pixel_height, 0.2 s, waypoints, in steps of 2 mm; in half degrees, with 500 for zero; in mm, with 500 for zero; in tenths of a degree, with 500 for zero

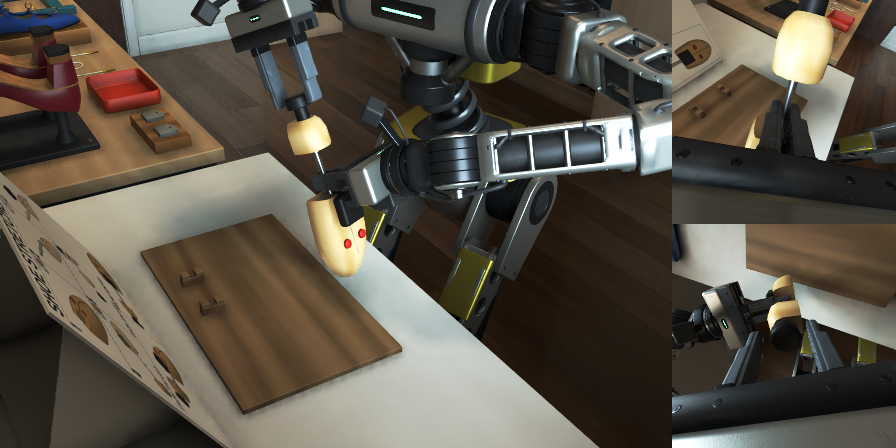R -54 387 941, 31 92 -24, -74 39 55, 50. L -18 496 916, -74 40 54, 60 1 80, 7. Base. Camera 1418, 0 53 85, 100 0 0

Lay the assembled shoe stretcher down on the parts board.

R294093517500500500500 L323178461500500500493 B500500500
